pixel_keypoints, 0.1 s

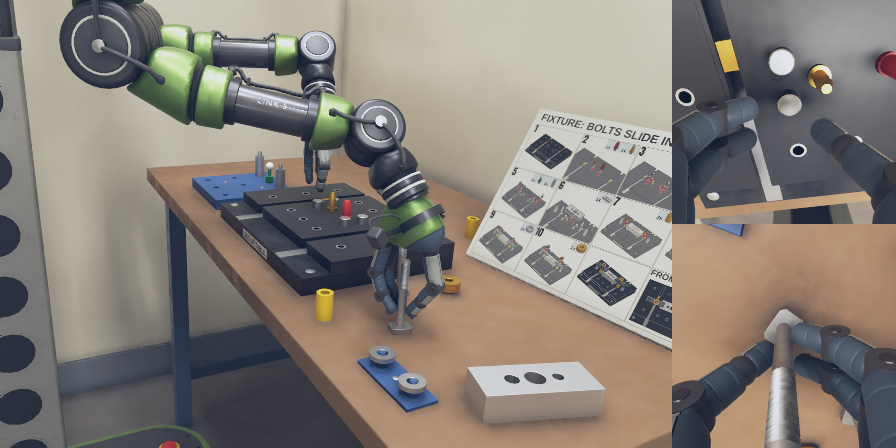R 94 109 829, -5 94 33, -79 -24 57, 9, tips 0 -13 146, 12 13 146, -12 13 146. L -35 -87 1173, -6 94 34, 22 35 -91, 35, tips 0 27 146, 12 -25 147, -12 -26 147. Base. Camera 413, 5 -94 -33

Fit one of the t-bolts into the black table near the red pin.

R575494500574621503560613498t500502500i500496500m500496500 L481332511478430508477417513t500500500i500500500m500500500 B500500500
